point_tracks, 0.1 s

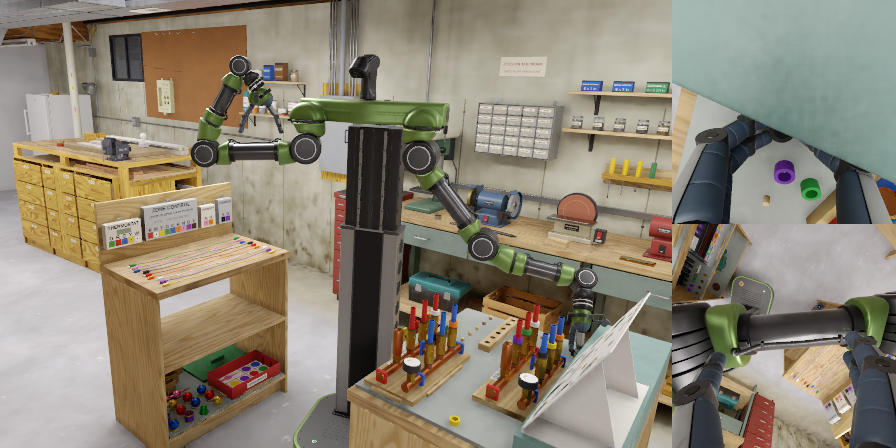R -281 -355 1920, -3 96 27, -100 -2 -4, 126, tips 0 -75 146, 12 74 147, -12 74 147. L 801 424 1711, -3 96 26, -30 24 -92, 22, tips 0 20 145, 12 -20 146, -12 -20 146. Base. Camera 1733, 3 -96 -27
0: (259.5, 95.1, 1.888)
1: (279.5, 128.6, 1.923)
2: (240.3, 127.7, 1.917)
3: (0.000, -0.075, 0.146)
4: (0.012, 0.074, 0.147)
5: (-0.012, 0.074, 0.147)
10: (580.6, 317.0, 1.679)
11: (575.7, 352.9, 1.691)
12: (574.1, 346.9, 1.730)
13: (0.000, 0.020, 0.145)
14: (0.012, -0.020, 0.146)
15: (-0.012, -0.020, 0.146)
base: (0.000, 0.000, 0.000)

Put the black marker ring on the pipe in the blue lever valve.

10: (580.5, 316.9, 1.679)
11: (575.7, 352.7, 1.692)
12: (574.1, 347.0, 1.730)
13: (0.000, 0.021, 0.145)
14: (0.012, -0.016, 0.146)
15: (-0.012, -0.021, 0.146)
